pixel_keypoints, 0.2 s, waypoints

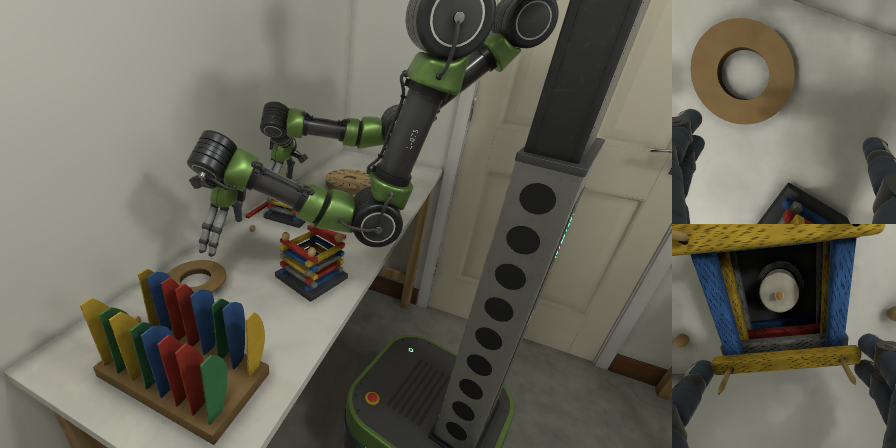R -182 -133 1210, -20 81 55, -41 44 -80, 117, tips 0 -67 145, 12 68 146, -12 66 147. L -266 18 901, -22 82 54, 25 -48 84, 126, tips 0 75 145, 12 -74 146, -12 -74 147. Base. Camera 1381, 5 -87 -50

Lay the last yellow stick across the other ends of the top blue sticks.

R447385500455425503430450497t500495500i500504500m500504500 L391445500t500500500i500500500m500500500 B500500500
